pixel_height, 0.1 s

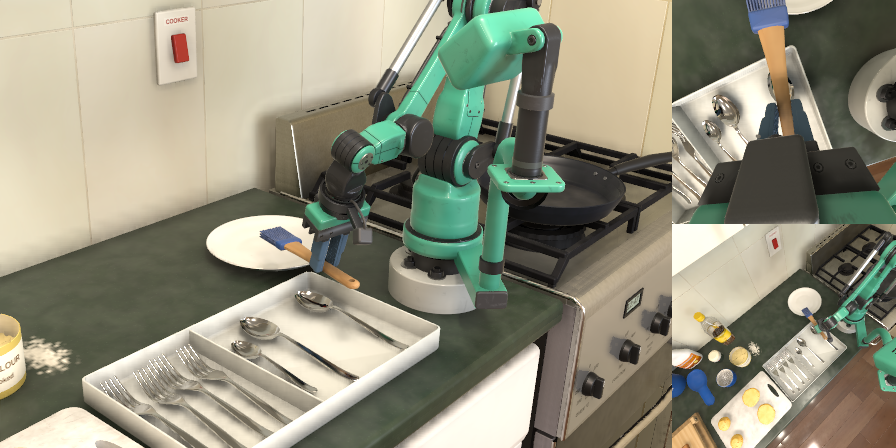R 2 503 1044, -16 94 31, 81 -5 58, 16. Camera 591, 1 40 92, 100 -3 0

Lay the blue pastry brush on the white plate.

R311240090501518501484
